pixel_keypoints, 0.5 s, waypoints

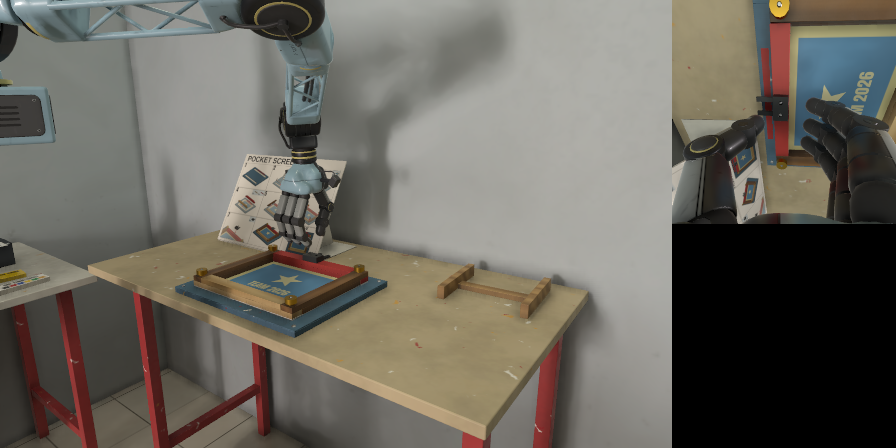R -66 20 1207, 5 95 29, -67 25 -70, 52, tips 0 -38 176, 30 37 178, 0 37 178, -30 37 178. Camera 433, -2 -97 -25

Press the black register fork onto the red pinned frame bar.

R424422410457475429434504431t500496500i500503500m500503500r500504500
